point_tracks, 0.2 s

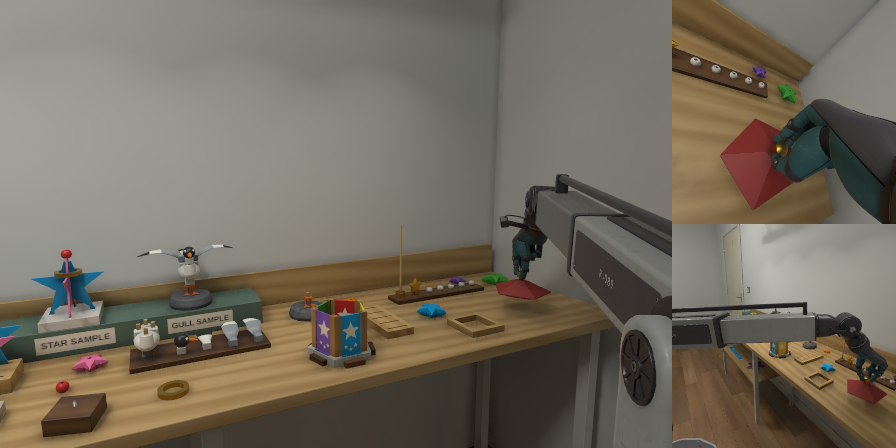R 490 126 1159, 2 99 15, 15 -15 98, 14, tips 15 32 122, 24 60 122, 6 62 122, -8 28 66, -17 31 57. Base. Camera 1216, -2 -99 -15
0: (522.5, 226.0, 1.140)
1: (522.1, 272.5, 1.142)
2: (518.6, 269.1, 1.175)
3: (0.015, 0.032, 0.122)
4: (0.024, 0.060, 0.122)
5: (0.006, 0.062, 0.122)
6: (-0.008, 0.028, 0.066)
7: (-0.017, 0.031, 0.057)
base: (0.000, 0.000, 0.000)

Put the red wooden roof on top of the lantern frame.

0: (512.5, 215.0, 1.119)
1: (511.2, 261.7, 1.127)
2: (509.5, 259.8, 1.147)
3: (0.016, 0.045, 0.117)
4: (0.022, 0.053, 0.120)
5: (0.006, 0.056, 0.119)
6: (-0.008, 0.029, 0.064)
7: (-0.016, 0.031, 0.058)
